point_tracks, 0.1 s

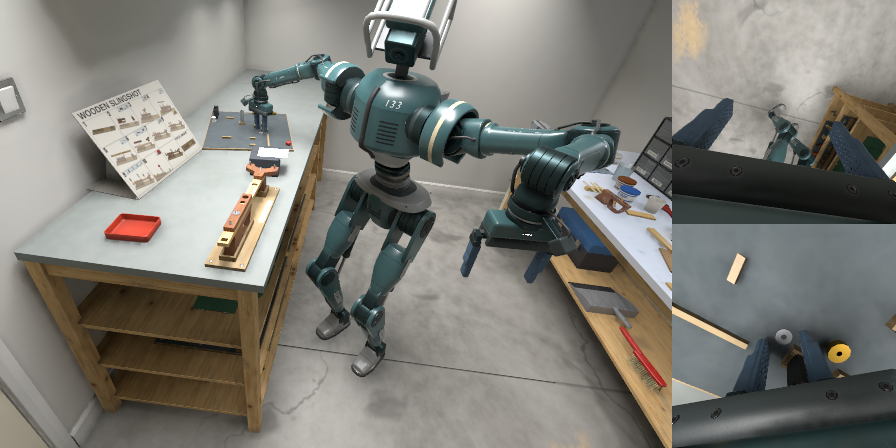R -355 -455 1687, -11 81 58, -82 -40 41, 34. L 298 88 654, -10 80 59, -99 -10 -3, 110. Base. Camera 690, 10 -81 -58
0: (259.7, 101.5, 1.618)
1: (264.2, 128.7, 1.676)
2: (255.8, 125.3, 1.698)
10: (523.8, 218.1, 0.584)
11: (462.4, 267.8, 0.652)
12: (531.9, 274.4, 0.656)
base: (0.000, 0.000, 0.000)

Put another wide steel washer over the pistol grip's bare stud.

0: (259.7, 103.5, 1.623)
1: (264.2, 130.5, 1.681)
2: (255.8, 127.1, 1.703)
10: (523.8, 218.1, 0.584)
11: (462.4, 267.9, 0.652)
12: (531.9, 274.5, 0.656)
